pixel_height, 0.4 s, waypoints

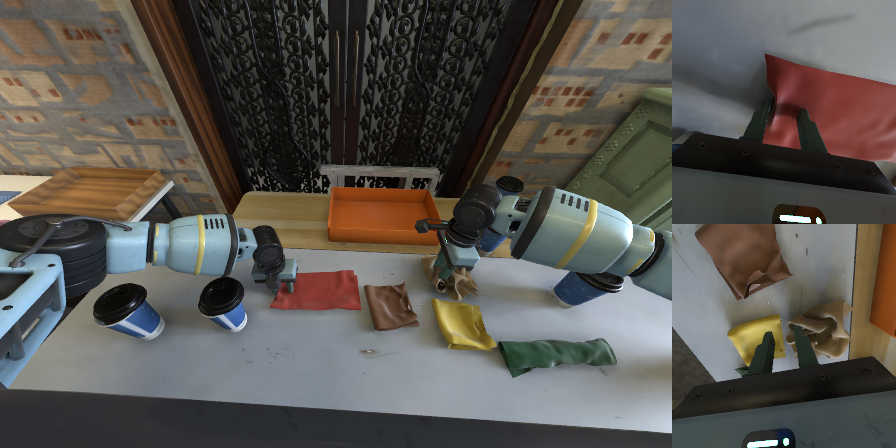R 273 490 327, 0 100 0, 6 0 100, 28. L -160 616 339, 3 100 0, 100 -3 1, 38. Base. Head 3 45. Camera 629, 0 71 71, 100 0 0

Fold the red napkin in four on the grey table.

R441268139500500500500 L285289010499501498488 B500500500
